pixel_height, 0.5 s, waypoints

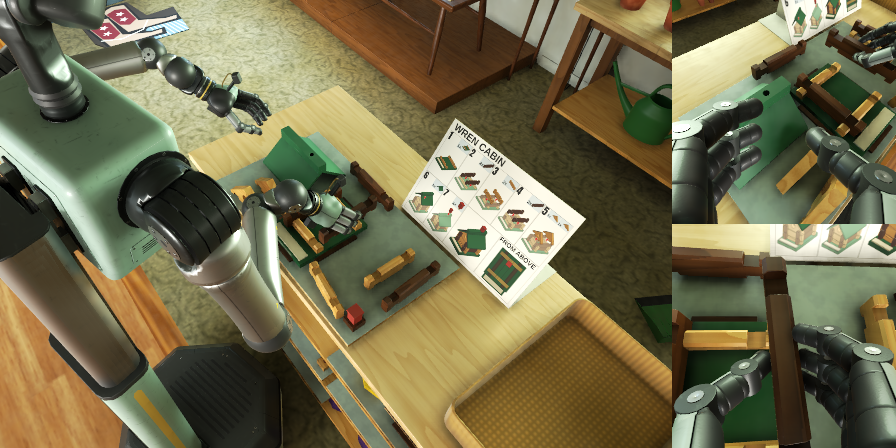R 50 1062 841, 59 74 34, 61 -13 -78, 16, tips 0 -18 144, 23 16 146, 0 17 146, -23 15 146. L -189 941 1064, 80 59 -12, -15 0 -99, 36, tips 0 28 145, 23 -26 147, 0 -26 147, -23 -26 147. Base. Camera 1181, 2 79 61, 100 -2 0

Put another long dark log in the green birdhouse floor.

R340217117493506497485t500521490i500489496m500488496r500488496 L258122240t500500500i500500500m500500500r500501500 B500500500
